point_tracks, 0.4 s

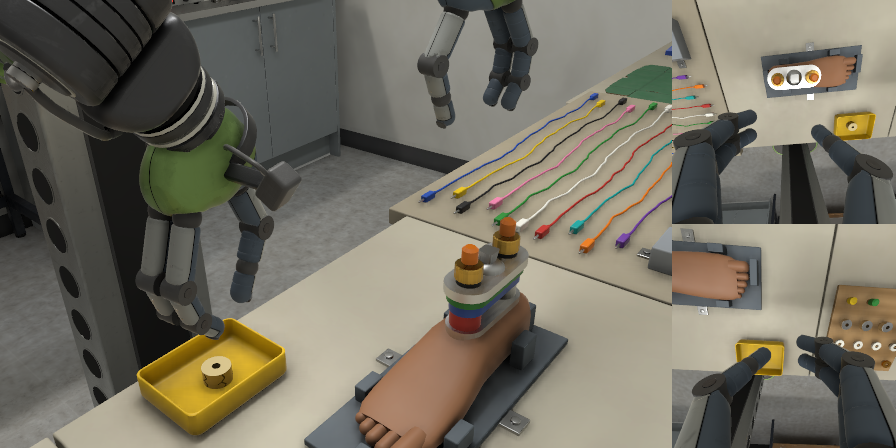R -88 58 482, 4 88 46, -54 41 -74, 28, tips 0 -23 146, 12 22 147, -12 23 146. L 134 -119 605, 5 88 47, -79 32 -52, 60, tips 0 39 146, 12 -38 146, -12 -38 147. Base. Camera 464, -4 -88 -47
0: (198.3, 152.0, 0.426)
1: (240.3, 283.3, 0.500)
2: (197.9, 314.6, 0.464)
3: (0.000, -0.023, 0.146)
4: (0.012, 0.022, 0.147)
5: (-0.012, 0.023, 0.146)
10: (480.5, -34.1, 0.549)
11: (444.5, 108.9, 0.584)
12: (500.8, 90.8, 0.625)
13: (0.000, 0.039, 0.146)
14: (0.012, -0.038, 0.146)
15: (-0.012, -0.038, 0.147)
base: (0.000, 0.000, 0.000)

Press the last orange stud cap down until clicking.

0: (197.7, 152.1, 0.426)
1: (239.6, 283.5, 0.499)
2: (197.6, 314.6, 0.464)
3: (0.000, -0.023, 0.145)
5: (-0.012, 0.022, 0.147)
10: (475.5, -60.0, 0.563)
11: (438.9, 81.0, 0.597)
12: (494.6, 65.9, 0.639)
